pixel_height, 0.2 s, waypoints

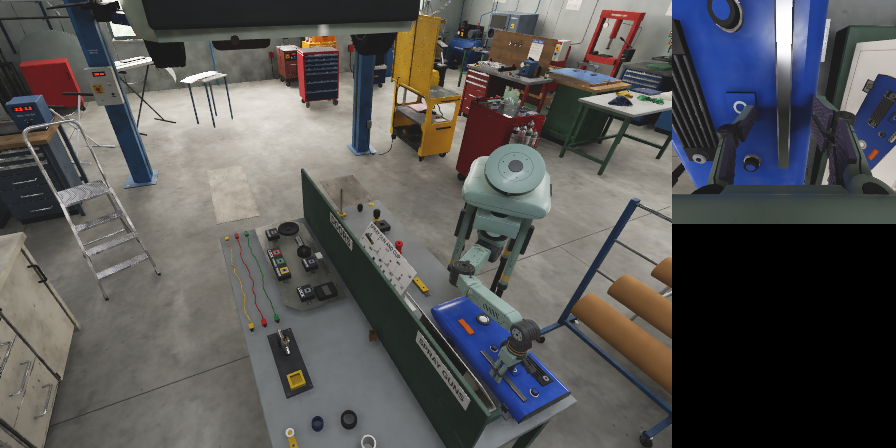R 640 1217 717, 0 100 0, -92 0 -40, 70. Base. Camera 1317, 0 59 81, 100 0 0

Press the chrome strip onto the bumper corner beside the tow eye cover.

R505366126496500502499 B500500500
